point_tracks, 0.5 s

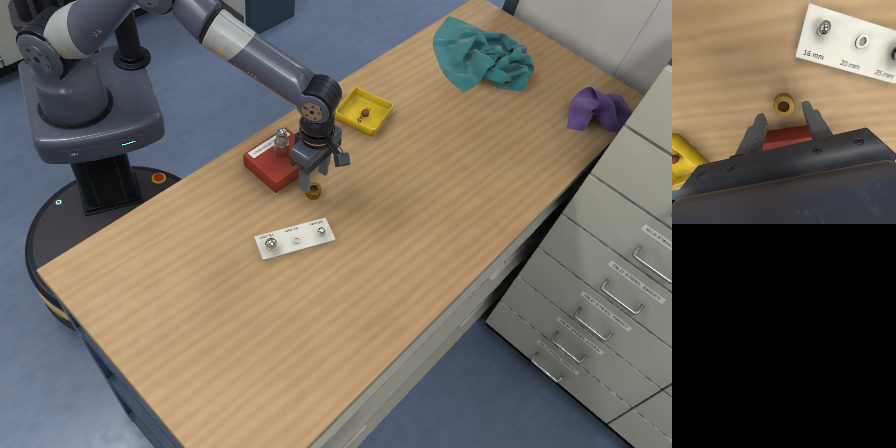R -46 -99 1261, -7 58 81, -61 62 -50, 52. Camera 1883, 10 -57 -81
0: (315.8, 137.4, 1.164)
1: (323.8, 166.9, 1.279)
2: (302.5, 186.6, 1.244)

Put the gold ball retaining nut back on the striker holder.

0: (317.0, 141.1, 1.172)
1: (323.7, 169.6, 1.288)
2: (302.6, 189.1, 1.252)
